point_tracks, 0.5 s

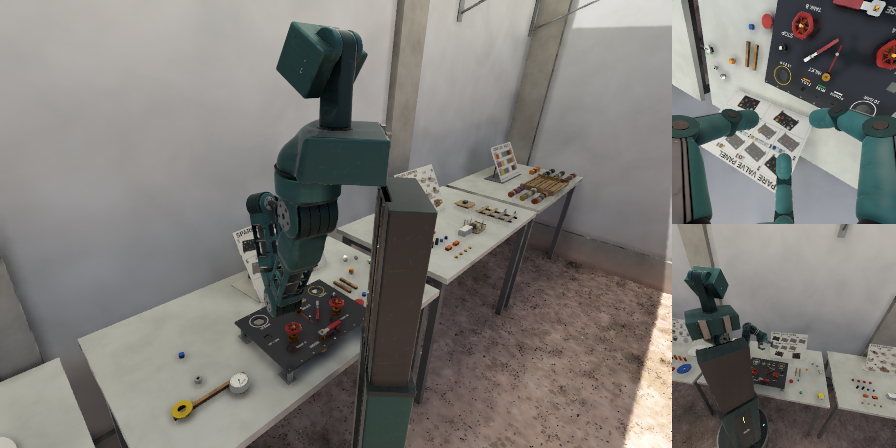R -122 62 1181, 11 64 76, -84 47 -28, 59, tips 0 -38 143, 33 19 144, -33 19 143. Base. Camera 899, 4 -91 -42
0: (290.8, 217.8, 1.090)
1: (308.4, 235.8, 1.192)
2: (287.7, 247.5, 1.170)
3: (0.000, -0.038, 0.143)
4: (0.033, 0.019, 0.144)
5: (-0.033, 0.019, 0.143)
base: (0.000, 0.000, 0.000)

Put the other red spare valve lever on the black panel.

0: (298.2, 224.3, 1.176)
1: (318.2, 241.3, 1.275)
2: (292.6, 257.3, 1.235)
3: (0.000, -0.053, 0.152)
4: (0.046, 0.027, 0.152)
5: (-0.046, 0.027, 0.152)
